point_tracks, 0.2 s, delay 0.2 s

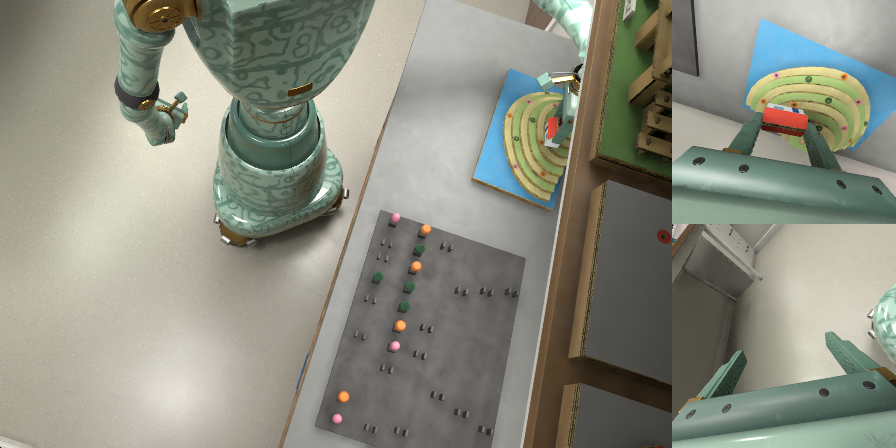R -513 -380 1596, -17 -61 77, 81 36 47, 110. L 481 -210 1143, -4 47 88, 23 -86 46, 57. Base. Camera 1945, 11 -34 -93
0: (161.2, 114.6, 1.503)
1: (143.4, 86.1, 1.566)
2: (184.8, 106.6, 1.626)
10: (583.5, 86.8, 1.037)
11: (558.7, 111.8, 1.161)
12: (557.5, 139.4, 1.125)
base: (0.000, 0.000, 0.000)

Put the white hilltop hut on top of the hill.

10: (605.9, 71.1, 1.036)
11: (577.2, 93.7, 1.161)
12: (570.5, 120.1, 1.131)
